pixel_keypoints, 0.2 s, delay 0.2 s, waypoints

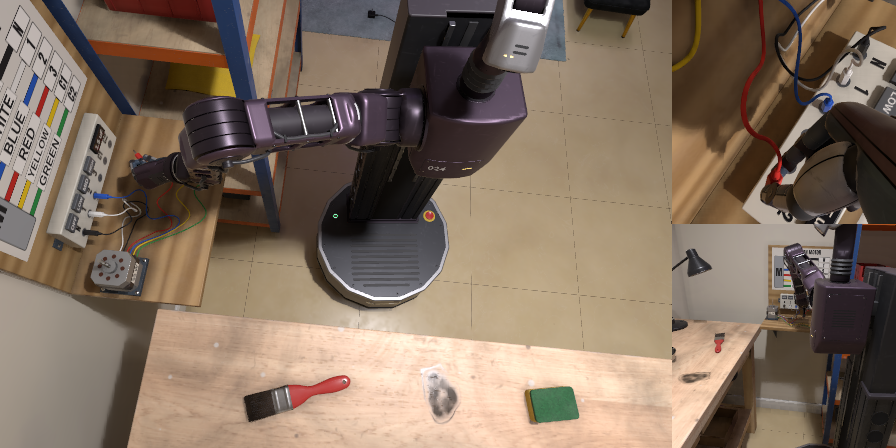R -429 -138 997, -60 -56 57, -72 69 -7, 1, tips 13 30 105, 13 49 106, 6 37 56, -9 35 50, -18 33 46. Base. Camera 998, 6 -32 -94

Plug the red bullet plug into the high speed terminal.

R335448493302417483297435484t500509497i501491497m500500498r500501498l500500499 B499499500
